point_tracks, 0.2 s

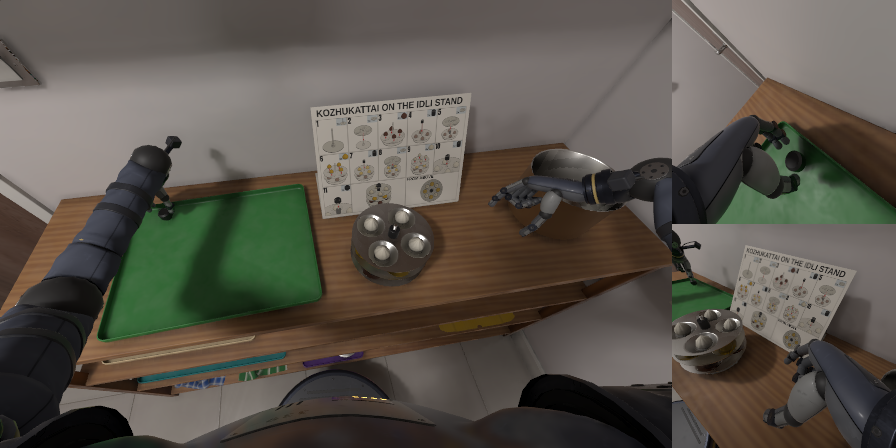R 393 -19 610, -45 68 58, -44 -74 51, 52, tips 15 1 124, 15 92 126, 6 44 74, -9 40 66, -21 39 60. L -493 -46 751, 0 57 82, 98 14 -10, 47, tips 15 -16 124, 23 -77 125, 6 -78 125, -10 -40 66, -22 -39 60. Base. Head -3 55. Camera 641, 0 -57 -82
0: (557.3, 173.2, 0.540)
1: (520.5, 226.4, 0.591)
2: (496.1, 203.6, 0.628)
3: (0.015, 0.001, 0.124)
4: (0.015, 0.092, 0.126)
5: (0.006, 0.044, 0.074)
6: (-0.009, 0.040, 0.066)
7: (-0.021, 0.039, 0.060)
10: (132.2, 175.9, 0.653)
11: (169.9, 208.3, 0.748)
12: (147.9, 205.1, 0.755)
13: (0.015, -0.016, 0.124)
14: (0.023, -0.077, 0.125)
15: (0.006, -0.078, 0.125)
16: (-0.010, -0.040, 0.066)
17: (-0.022, -0.039, 0.060)
base: (0.000, 0.000, 0.000)
head: (-0.060, 0.960)

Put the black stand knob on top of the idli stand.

0: (557.2, 173.2, 0.540)
1: (520.5, 226.4, 0.591)
2: (496.0, 203.6, 0.628)
5: (0.006, 0.044, 0.075)
10: (136.7, 180.6, 0.668)
11: (171.8, 211.5, 0.763)
12: (152.7, 208.7, 0.769)
13: (0.015, -0.020, 0.124)
14: (0.023, -0.072, 0.125)
15: (0.006, -0.073, 0.125)
16: (-0.010, -0.040, 0.067)
17: (-0.021, -0.040, 0.060)
